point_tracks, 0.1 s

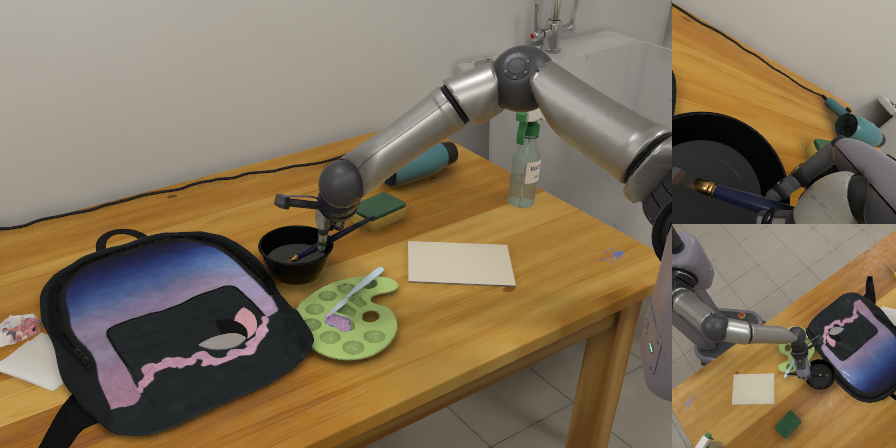R -23 28 1331, -17 81 56, 11 -55 83, 3, tips 11 26 105, 14 45 106, 5 38 54, -8 36 48. Camera 1506, 0 -86 -50
0: (333.4, 179.8, 1.263)
1: (320.4, 243.1, 1.322)
2: (322.0, 235.5, 1.340)
3: (0.011, 0.026, 0.105)
4: (0.014, 0.045, 0.106)
5: (0.005, 0.038, 0.054)
6: (-0.008, 0.036, 0.048)

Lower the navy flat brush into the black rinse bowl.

0: (333.4, 179.9, 1.264)
1: (320.5, 242.7, 1.323)
2: (321.9, 236.0, 1.339)
3: (0.012, 0.029, 0.105)
4: (0.014, 0.043, 0.105)
